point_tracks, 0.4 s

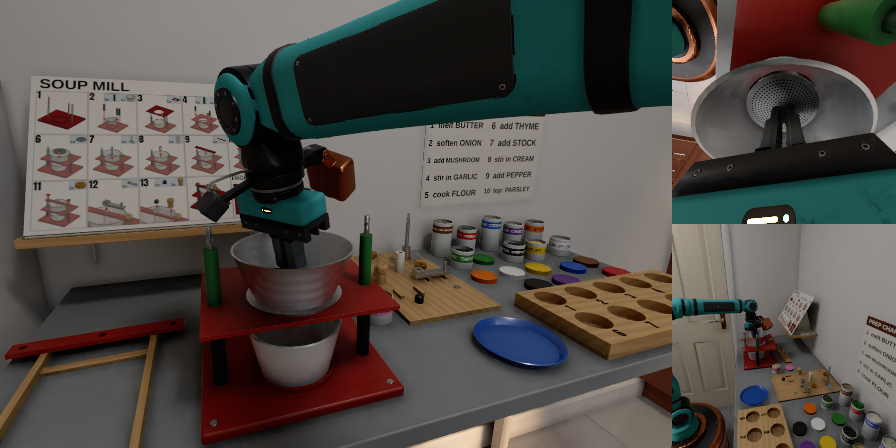R -57 71 489, 11 91 41, -81 -16 56, 7. Base. Camera 353, 1 -97 -26
0: (277.6, 192.2, 0.440)
1: (300.5, 277.8, 0.482)
2: (285.6, 273.0, 0.497)
base: (0.000, 0.000, 0.000)

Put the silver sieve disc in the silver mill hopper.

0: (277.0, 204.8, 0.444)
1: (297.8, 288.0, 0.487)
2: (286.9, 284.2, 0.499)
